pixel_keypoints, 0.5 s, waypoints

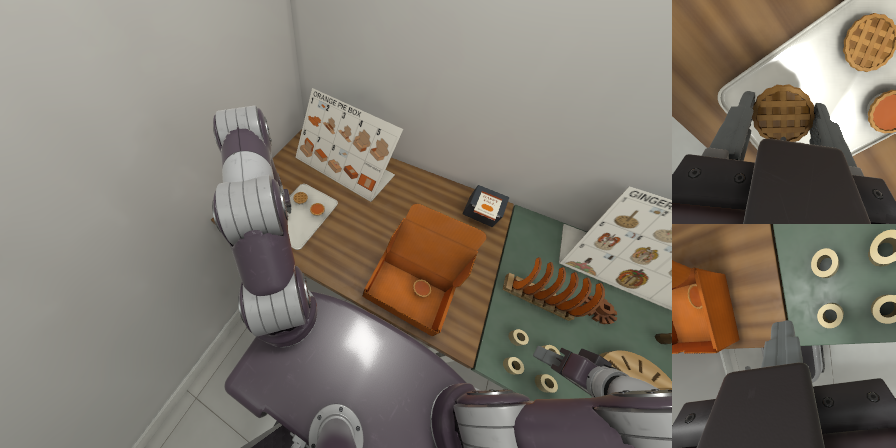R 484 306 598, -9 7 99, 82 57 3, 0. L -207 -49 944, -6 32 95, 98 -18 12, 57. Base. Camera 840, 0 -54 -84

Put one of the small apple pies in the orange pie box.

R760736499 L460458397474483402455483413 B500500500
